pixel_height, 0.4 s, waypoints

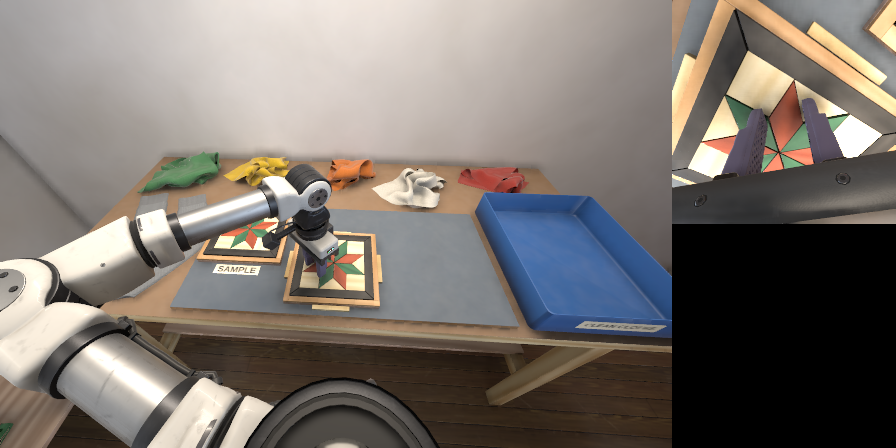R -48 496 361, 0 100 0, -67 0 74, 34. Base. Camera 539, 0 71 71, 100 0 0

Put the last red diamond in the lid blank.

R322242105501500501540 B500500500
